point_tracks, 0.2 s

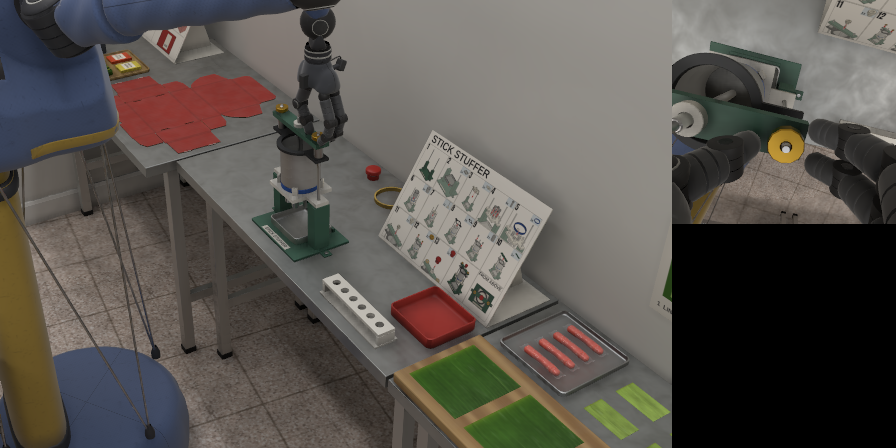R -41 -214 2126, -1 83 56, 68 41 -61, 37, tips 0 -31 177, 15 29 178, -15 29 178. Base. Camera 1330, 1 -83 -56
0: (317.0, 81.9, 2.059)
1: (308.9, 125.5, 2.143)
2: (325.5, 134.2, 2.109)
3: (0.000, -0.031, 0.177)
4: (0.015, 0.029, 0.178)
5: (-0.015, 0.029, 0.178)
base: (0.000, 0.000, 0.000)

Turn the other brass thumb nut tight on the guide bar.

0: (317.0, 82.2, 2.059)
1: (305.8, 127.6, 2.135)
2: (328.4, 132.5, 2.116)
4: (0.015, 0.028, 0.178)
